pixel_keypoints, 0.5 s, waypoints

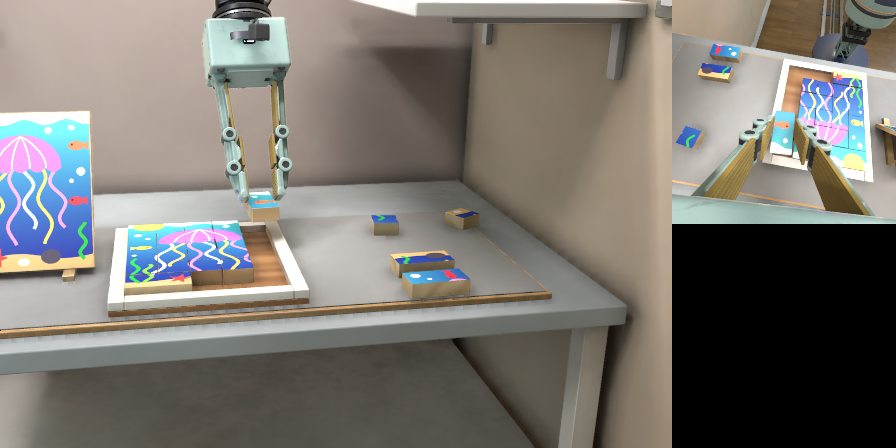R -110 -59 1192, 12 98 -18, -97 8 -25, 38. Base. Camera 1164, 2 -95 -31

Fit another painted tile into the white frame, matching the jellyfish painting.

R414337503436453501403455504 B500500500
